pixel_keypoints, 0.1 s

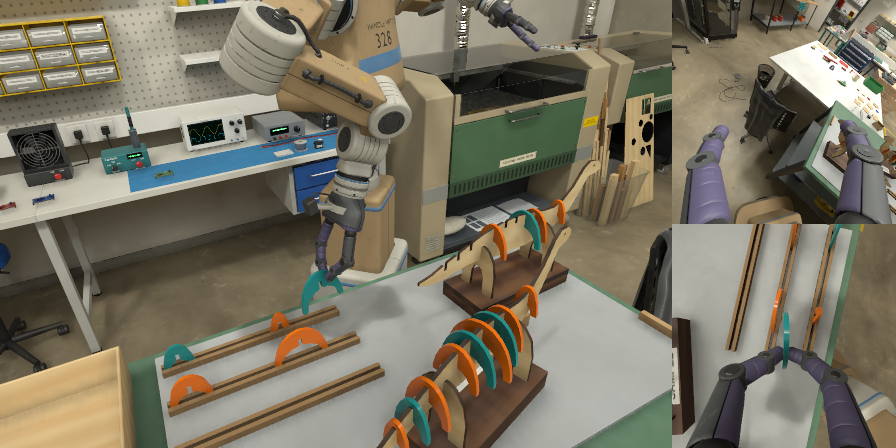R -14 86 791, -24 93 28, -58 -37 73, 0, tips 0 -7 145, 0 9 146. L 540 -505 1214, 64 71 -29, -45 4 -89, 126, tips 0 75 146, 0 -74 147. Base. Camera 619, -6 -87 -49

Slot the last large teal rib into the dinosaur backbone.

R524464501515563501507557499t500523486i500466478 L663185500 B500500500
